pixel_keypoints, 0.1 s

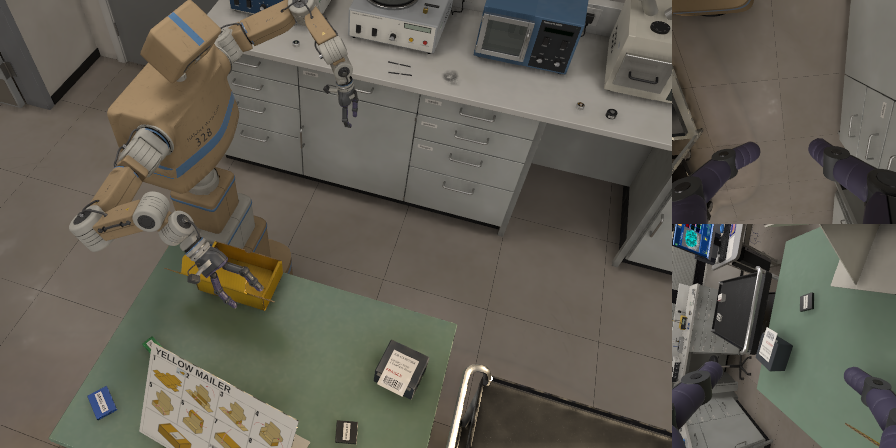R -227 177 1511, 68 71 20, -64 43 63, 99, tips 0 -58 146, 0 58 147. L 58 -378 2185, 17 61 78, 36 -77 52, 39, tips 0 28 146, 0 -27 146. Base. Camera 2506, 1 -61 -79

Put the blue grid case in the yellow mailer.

R362567481408610470382636477t500500500i500500500 L510304500518332501511353499i500499500
